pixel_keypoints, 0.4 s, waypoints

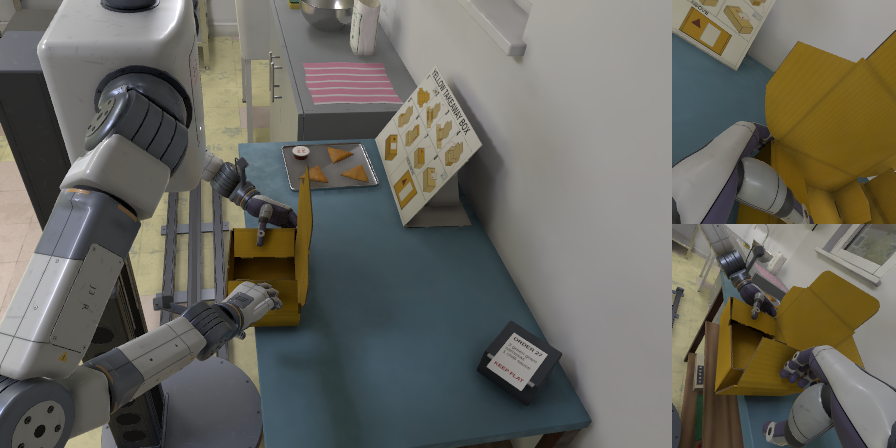R -168 183 1065, 5 53 85, 43 -78 46, 59, tips 15 10 125, 21 84 125, 4 84 125, -13 85 122, -28 87 109. L -126 41 1287, 21 84 -50, -94 4 -33, 96, tips 17 8 123, 21 -107 124, 4 -107 125, -13 -107 121, -29 -105 102. Base. Camera 1761, 8 -74 -67

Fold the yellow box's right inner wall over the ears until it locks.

R415570541415639533425583540t500500500i501500500m500500500r500500500l500501500 L438463500424526501469522499t495499500i500500501m500500500r500501500l500500500 B500500500
